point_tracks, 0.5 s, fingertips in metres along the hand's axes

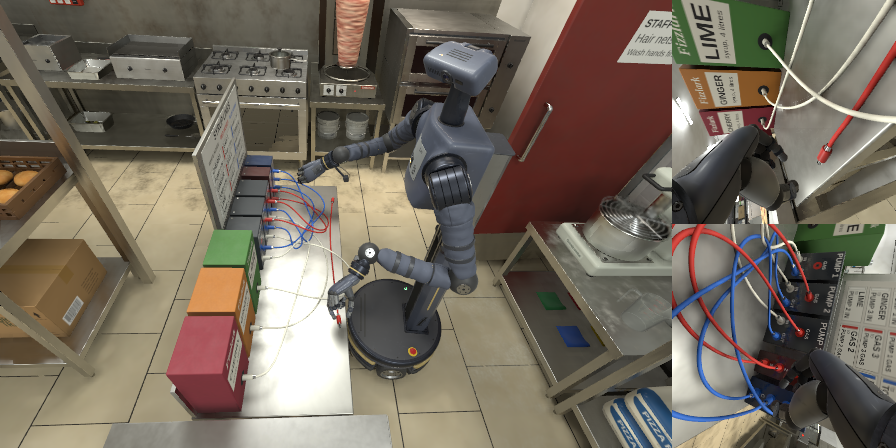R -153 -209 1428, -59 4 80, -63 60 -50, 10, tips 15 29 124, 15 65 125, 6 44 74, -10 40 66, -21 39 60. L 17 298 1028, 7 100 -4, 99 -6 14, 18, tips 15 -24 124, 15 -70 126, 7 -44 74, -10 -40 66, -21 -39 60. Base. Camera 1002, 6 -71 -70
0: (315.9, 172.9, 1.332)
1: (303.8, 175.6, 1.436)
2: (299.4, 179.0, 1.421)
3 thumb: (0.015, 0.029, 0.124)
4 index: (0.015, 0.065, 0.125)
5 middle: (0.006, 0.044, 0.074)
6 ring: (-0.010, 0.040, 0.066)
7 little: (-0.021, 0.039, 0.060)
10: (337.6, 277.1, 1.033)
11: (345.7, 313.1, 1.031)
12: (334.4, 314.3, 1.026)
13 thumb: (0.015, -0.024, 0.124)
14 index: (0.015, -0.070, 0.126)
15 middle: (0.007, -0.044, 0.074)
16 ring: (-0.010, -0.040, 0.066)
17 little: (-0.021, -0.039, 0.060)
base: (0.000, 0.000, 0.000)

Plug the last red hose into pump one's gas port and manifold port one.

0: (321.8, 176.6, 1.343)
1: (314.2, 177.9, 1.457)
2: (308.5, 179.6, 1.445)
5 middle: (0.006, 0.044, 0.075)
10: (337.7, 277.1, 1.033)
11: (345.8, 313.1, 1.031)
12: (334.4, 314.3, 1.026)
